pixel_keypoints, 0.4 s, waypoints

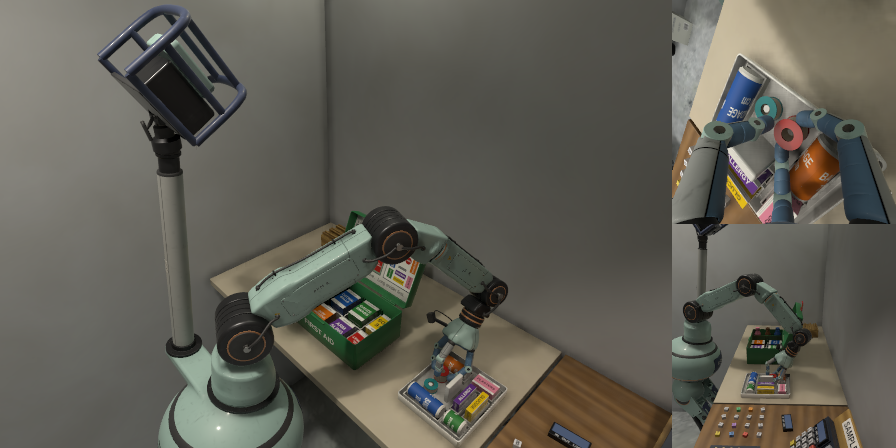R 279 388 1148, -44 89 14, 61 18 77, 32, tips 0 -21 145, 24 10 146, -23 10 146. Base. Camera 962, -1 -86 -51

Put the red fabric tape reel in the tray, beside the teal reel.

R625660500599719497609716503t500493501i500503500m499504500 B500500500
